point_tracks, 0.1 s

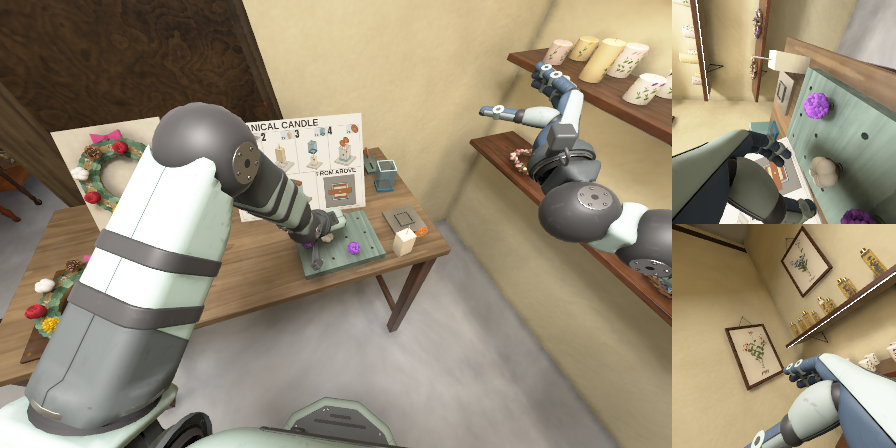R 262 -195 387, -50 -67 55, 80 -60 -1, 81, tips 13 -10 103, 18 89 104, 3 90 105, -11 90 102. L -23 10 731, -27 17 95, -86 39 -32, 50, tips 12 -8 104, 20 -70 105, 5 -71 105, -8 -34 55. Base. Camera 674, 0 -63 -77
0: (598.7, 129.2, 0.321)
1: (485.7, 110.7, 0.387)
2: (540.8, 69.3, 0.386)
3: (0.013, -0.010, 0.103)
4: (0.018, 0.089, 0.104)
5: (0.003, 0.090, 0.105)
6: (-0.011, 0.090, 0.102)
10: (339.1, 218.5, 0.617)
11: (315.6, 231.6, 0.720)
12: (337.6, 221.7, 0.742)
13: (0.012, -0.008, 0.104)
14: (0.020, -0.070, 0.105)
15: (0.005, -0.071, 0.105)
16: (-0.008, -0.034, 0.055)
base: (0.000, 0.000, 0.000)

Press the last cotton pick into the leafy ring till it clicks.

0: (598.4, 129.2, 0.321)
1: (485.5, 110.7, 0.387)
2: (540.6, 69.3, 0.386)
10: (339.1, 219.3, 0.619)
11: (315.7, 232.2, 0.722)
12: (337.6, 222.3, 0.744)
14: (0.020, -0.071, 0.105)
